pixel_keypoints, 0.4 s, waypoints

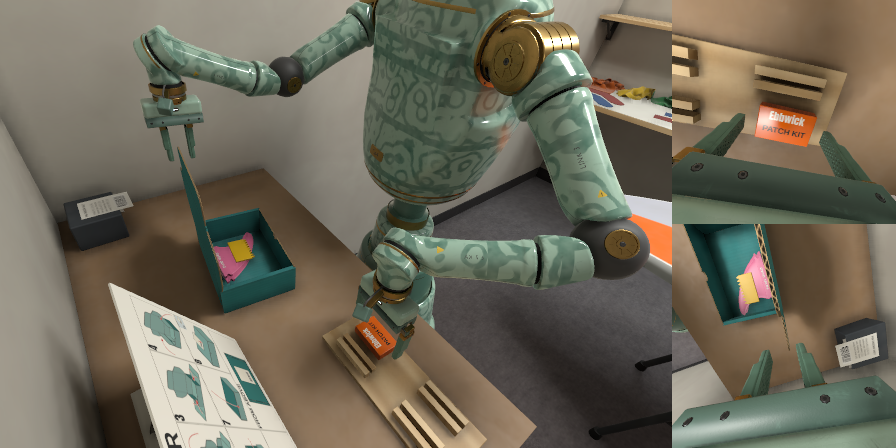R -350 -160 792, -7 80 59, -87 24 -44, 34. L 85 213 702, -10 78 62, -57 -55 61, 104. Base. Camera 1422, 8 -78 -62

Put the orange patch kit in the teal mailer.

R335313500 L551610521 B500500500
